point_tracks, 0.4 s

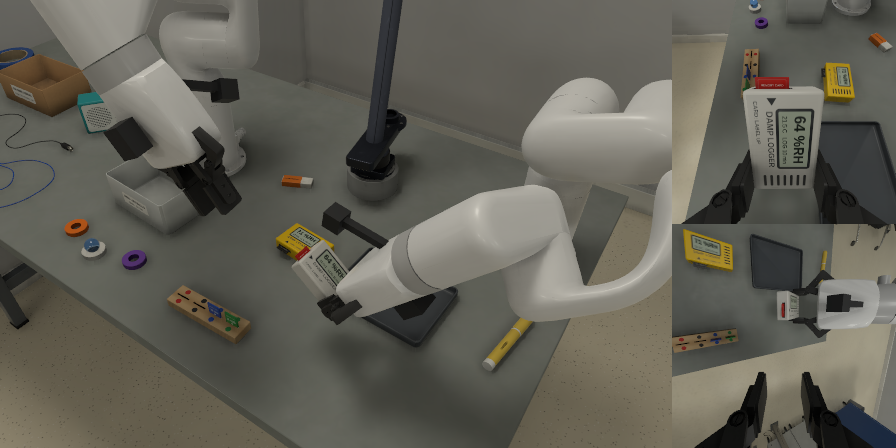R -145 -37 644, 46 78 42, 69 -3 -72, 36. L 15 92 743, -52 33 79, 59 -53 61, 54. Camera 679, -1 -75 -66
0: (146.8, 100.3, 0.594)
1: (197.1, 192.6, 0.664)
2: (222.7, 189.2, 0.624)
10: (401.2, 268.1, 0.648)
11: (361.9, 275.5, 0.765)
12: (329.8, 309.3, 0.720)

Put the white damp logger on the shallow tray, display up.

0: (134.0, 84.9, 0.587)
1: (186.1, 179.6, 0.658)
2: (211.4, 175.4, 0.618)
10: (419.6, 212.6, 0.718)
11: (414.9, 258.8, 0.823)
12: (391.3, 285.2, 0.784)
